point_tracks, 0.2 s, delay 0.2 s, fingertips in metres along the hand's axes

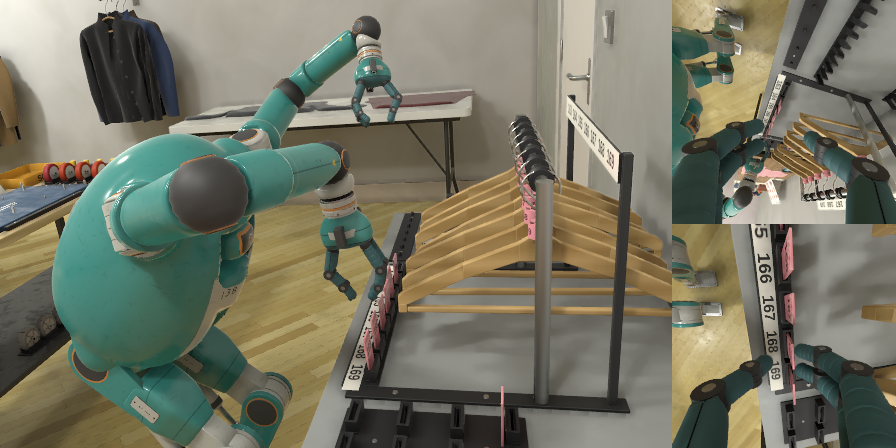R 45 116 1036, 25 92 30, 94 -16 -31, 22, tips 0 -20 146, 12 19 147, -12 19 147. L 102 -255 1419, 11 97 -23, 99 -11 2, 42, tips 0 30 145, 12 -29 147, -12 -29 146. Base. Camera 547, -10 -94 -33
0: (343.9, 226.0, 1.001)
1: (349.3, 290.5, 1.043)
2: (372.4, 287.5, 1.030)
3 thumb: (0.000, -0.020, 0.146)
4 index: (0.012, 0.019, 0.147)
5 middle: (-0.012, 0.019, 0.147)
10: (371.1, 71.3, 1.447)
11: (390.1, 115.3, 1.420)
12: (364.6, 117.9, 1.419)
13 thumb: (0.000, 0.030, 0.145)
14 index: (0.012, -0.029, 0.147)
15 middle: (-0.012, -0.029, 0.146)
base: (0.000, 0.000, 0.000)

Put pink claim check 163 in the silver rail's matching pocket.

0: (334.3, 248.5, 0.907)
1: (339.2, 318.7, 0.949)
2: (364.6, 316.3, 0.936)
3 thumb: (0.000, -0.020, 0.145)
10: (371.2, 71.3, 1.447)
11: (390.0, 115.3, 1.420)
12: (364.7, 118.0, 1.419)
14 index: (0.012, -0.028, 0.147)
